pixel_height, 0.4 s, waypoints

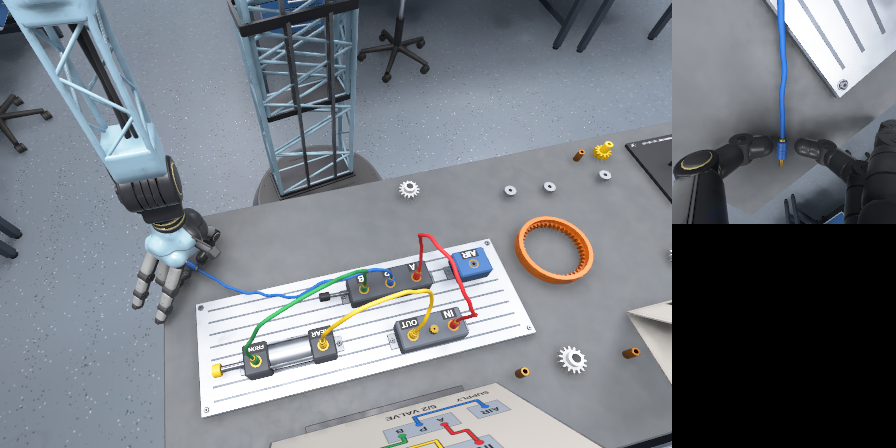R -323 772 345, -5 99 -9, -52 -11 -84, 24, tips 0 -25 158, 30 122 159, 0 23 160, -30 125 156. Base. Camera 781, -1 86 51, 100 2 0

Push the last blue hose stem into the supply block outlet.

R194267006500500500499t500499500i500503497m500500500r500500499 B500500500
